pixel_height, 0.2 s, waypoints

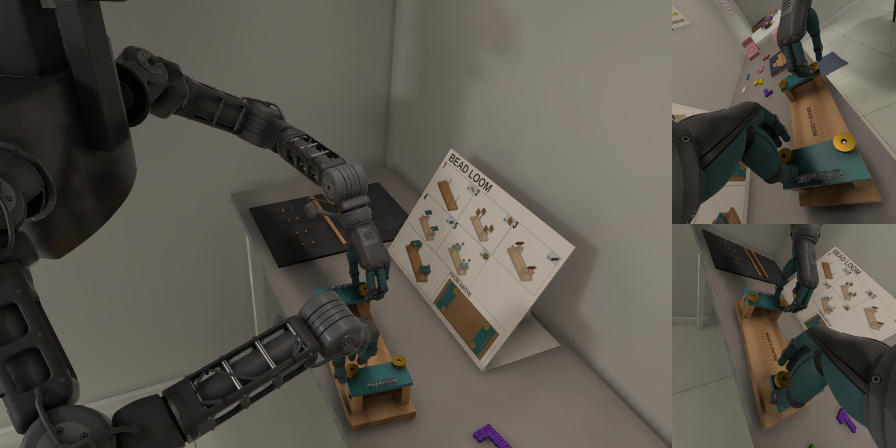R 28 766 687, 0 100 -1, 46 1 89, 39, tips 15 20 124, 24 74 125, 6 74 125, -10 40 66. L 61 767 898, -1 100 1, -53 -1 84, 38, tips 16 -20 125, 24 -73 125, 6 -73 125, -10 -41 66. Base. Camera 866, 0 56 83, 100 0 0

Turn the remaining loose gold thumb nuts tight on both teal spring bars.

R349366100500449500501t500500500i500500500m500500500r500500500 L363287099501449499499t500500500i500500500m500500500r500500500
